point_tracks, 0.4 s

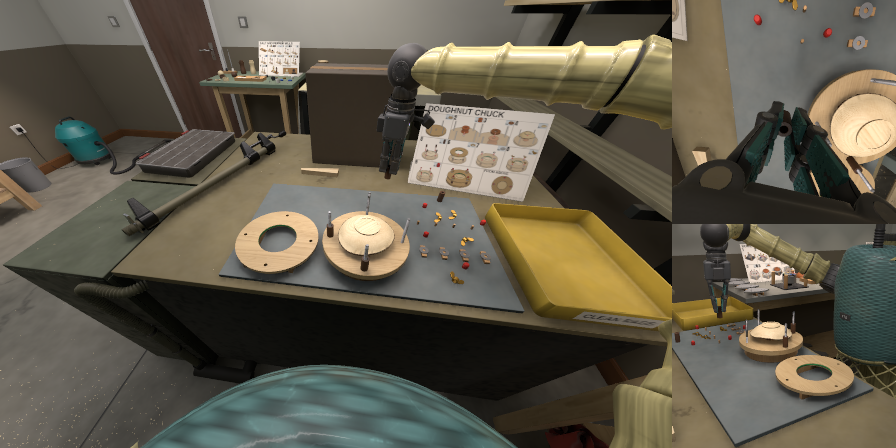R 154 -168 642, -1 72 70, -38 64 -66, 13. Camera 518, 0 -73 -69
0: (397.1, 121.0, 0.559)
1: (390.0, 161.6, 0.653)
2: (387.4, 167.0, 0.631)

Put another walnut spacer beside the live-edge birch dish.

0: (374.0, 119.5, 0.509)
1: (368.8, 164.1, 0.602)
2: (367.7, 169.5, 0.582)
